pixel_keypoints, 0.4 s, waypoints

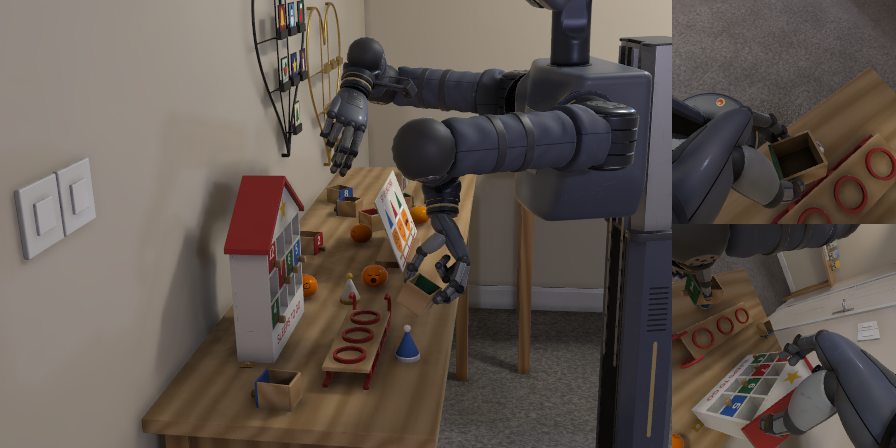R 4 -116 1613, -39 89 24, 7 29 -96, 73, tips 15 3 125, 24 90 126, 6 91 126, -10 41 66, -21 39 59. L 159 113 1529, -57 82 -2, -78 -54 31, 45, tips 16 -16 124, 24 -76 125, 7 -76 125, -10 -43 56, -22 -42 51. Base. Camera 667, -4 -96 -29

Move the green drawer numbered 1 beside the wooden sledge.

R526319500499398502503415498t500500500i500500500m500500500r500500500l500500499 L619515510576591524595609515t502482497i498509498m499509497r500500500l501501501 B500500500
